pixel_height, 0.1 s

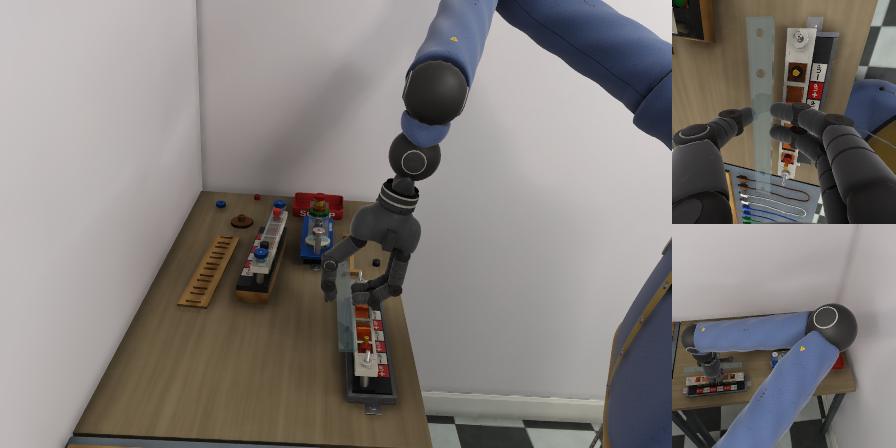R 81 517 768, -21 98 0, 98 21 1, 19, tips 0 -49 177, 15 -8 164, -15 -7 163. Base. Camera 611, 3 45 89, 100 -8 0

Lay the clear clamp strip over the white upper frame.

R362296094500500500485t500511498i500495497m500497498 B500500500
